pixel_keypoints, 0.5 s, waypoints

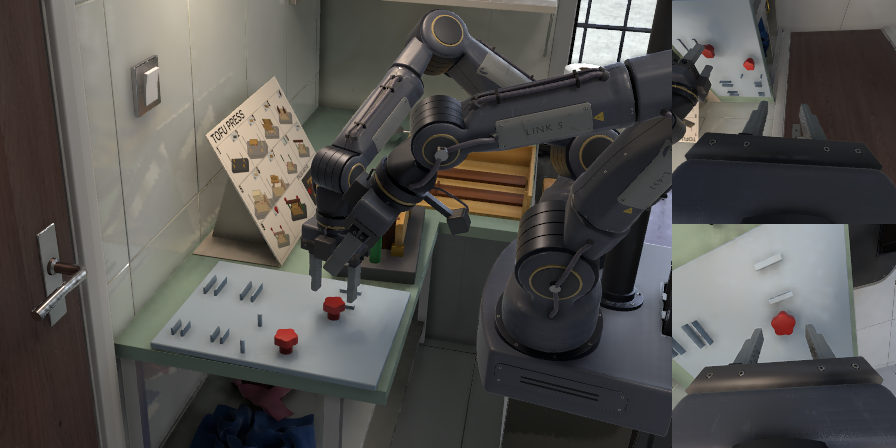R -4 112 1398, -3 89 45, 86 25 -44, 61. L 8 41 1057, -50 66 56, -38 42 -83, 46. Base. Camera 1598, 3 -89 -45

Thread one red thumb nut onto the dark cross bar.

R499522511 L554453500496562499514528500 B500500500
